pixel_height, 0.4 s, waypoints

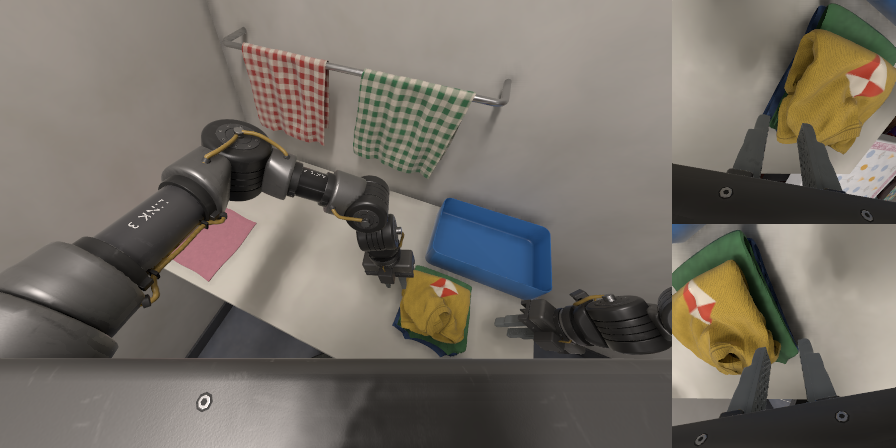R 400 617 124, -33 93 16, 76 37 -53, 28. L 155 618 233, 34 93 -16, 90 -37 -21, 28. Base. Head 0 56. Camera 759, 0 83 56, 100 0 0

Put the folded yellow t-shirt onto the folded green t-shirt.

R506326140497510503495 L395282139495490501495 B500500500
